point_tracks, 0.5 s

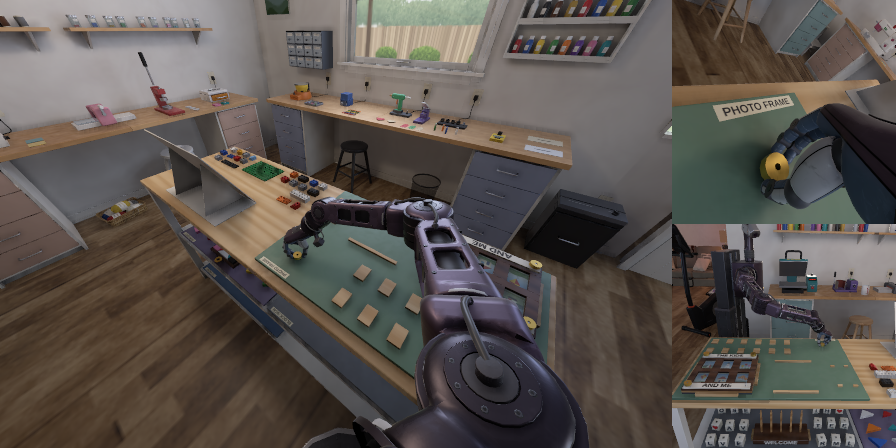R -124 96 711, 0 76 65, -99 -8 10, 23, tips 12 20 104, 21 56 105, 5 55 105, -8 34 55, -18 33 50. Base. Camera 565, 0 -76 -65
0: (291.1, 224.9, 0.633)
1: (302.7, 253.9, 0.709)
2: (289.5, 252.6, 0.713)
3: (0.012, 0.020, 0.104)
4: (0.021, 0.056, 0.105)
5: (0.005, 0.055, 0.105)
6: (-0.008, 0.034, 0.055)
7: (-0.018, 0.033, 0.050)
base: (0.000, 0.000, 0.000)

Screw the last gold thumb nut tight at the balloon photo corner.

0: (290.4, 219.1, 0.619)
1: (299.7, 249.1, 0.696)
2: (291.4, 248.3, 0.699)
3: (0.013, 0.031, 0.101)
4: (0.019, 0.051, 0.104)
5: (0.005, 0.049, 0.103)
6: (-0.008, 0.034, 0.052)
7: (-0.018, 0.033, 0.047)
